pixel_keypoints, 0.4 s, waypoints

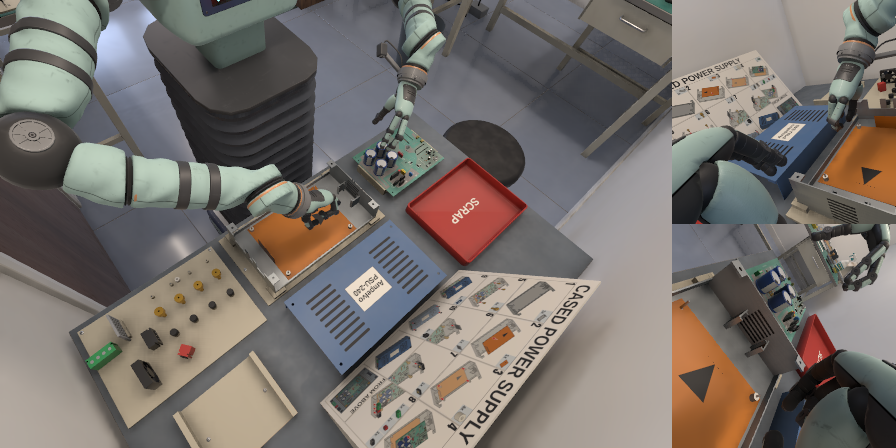R -26 -6 742, 12 60 79, 81 -52 28, 11, tips 14 23 91, 14 56 91, 6 36 62. L 101 -207 781, -52 60 61, -16 -77 62, 80, tips 13 7 104, 18 -84 106, 3 -86 105. Base. Camera 731, 8 -47 -88

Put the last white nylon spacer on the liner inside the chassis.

R407463450412527454430521451t500500500i500500500m500500500 L578296499537342502549385497t500500501i500499500m500500500 B500500500
